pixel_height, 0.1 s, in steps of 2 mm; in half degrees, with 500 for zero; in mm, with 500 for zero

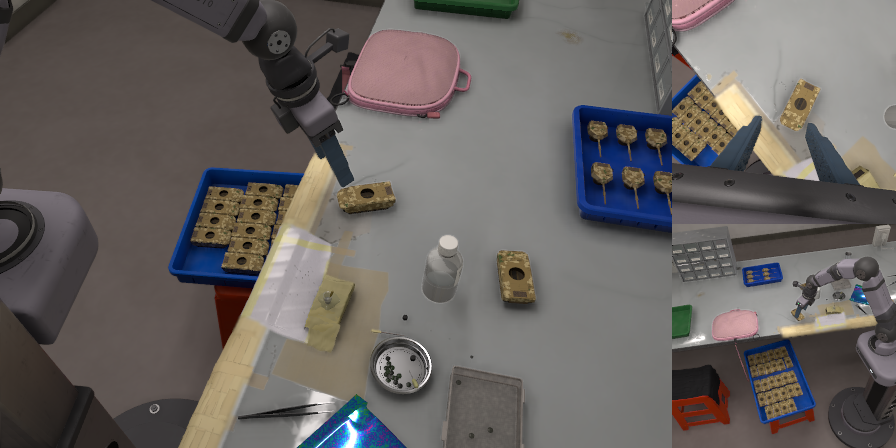R -13 636 676, 28 95 13, 47 -2 -88, 66. Camera 1506, -1 76 65, 100 1 0

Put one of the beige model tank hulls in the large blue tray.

R338171429501522500500
